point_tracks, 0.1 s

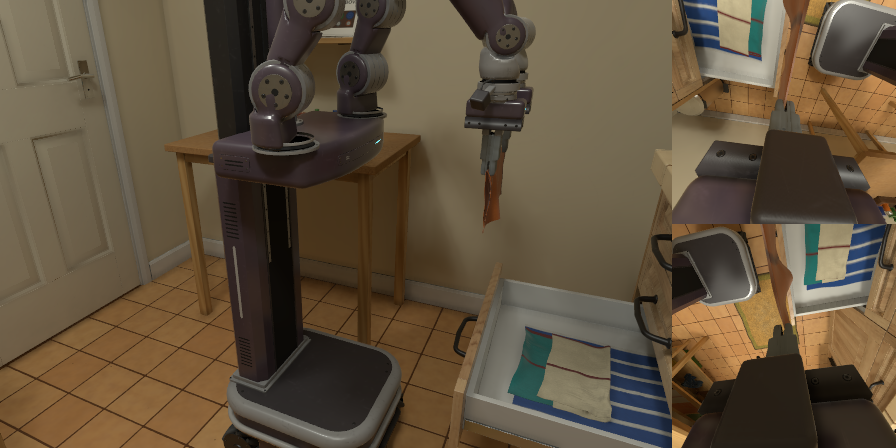R 281 -104 849, 1 92 39, 91 15 -39, 2. L 360 -170 1002, 2 92 38, -90 -15 40, 2. Base. Camera 1167, -2 -92 -38
0: (495.8, 99.4, 0.802)
1: (481.8, 165.7, 0.853)
2: (494.1, 166.9, 0.844)
10: (507.5, 87.4, 0.956)
11: (495.3, 144.2, 1.006)
12: (505.9, 145.0, 0.998)
base: (0.000, 0.000, 0.000)

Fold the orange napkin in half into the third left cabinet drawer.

0: (494.8, 98.9, 0.802)
1: (481.2, 165.2, 0.853)
2: (493.1, 166.4, 0.845)
10: (506.6, 87.0, 0.957)
11: (495.1, 143.8, 1.007)
12: (504.8, 144.6, 0.998)
base: (0.047, 0.003, -0.001)
